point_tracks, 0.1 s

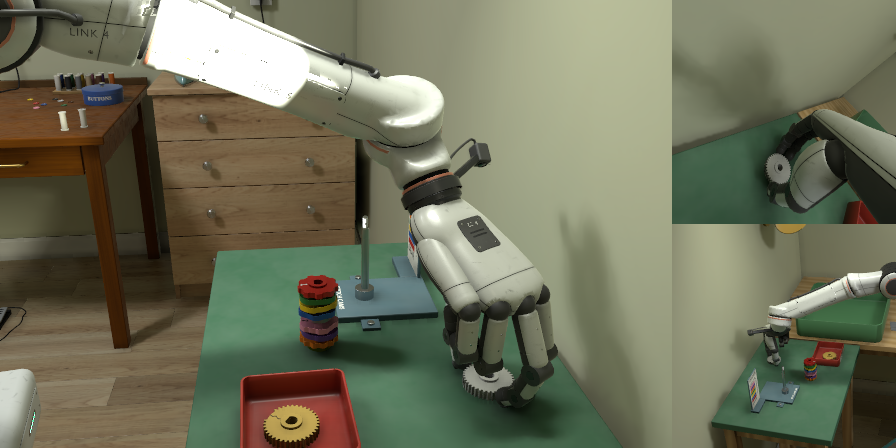R 169 162 730, 1 92 39, 58 31 -75, 52, tips 21 29 177, 34 102 178, 9 102 178, -14 57 94, -30 56 84. Base. Camera 454, -1 -92 -39
0: (496.7, 272.3, 0.683)
1: (463.6, 353.8, 0.757)
2: (512.5, 384.9, 0.703)
3: (0.021, 0.029, 0.177)
4: (0.034, 0.102, 0.178)
5: (0.009, 0.102, 0.178)
6: (-0.014, 0.057, 0.094)
7: (-0.030, 0.056, 0.084)
base: (0.000, 0.000, 0.000)

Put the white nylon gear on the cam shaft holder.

0: (496.5, 274.1, 0.684)
1: (468.5, 358.8, 0.751)
2: (506.5, 383.1, 0.709)
3: (0.022, 0.033, 0.176)
4: (0.033, 0.101, 0.177)
5: (0.008, 0.102, 0.178)
6: (-0.014, 0.057, 0.093)
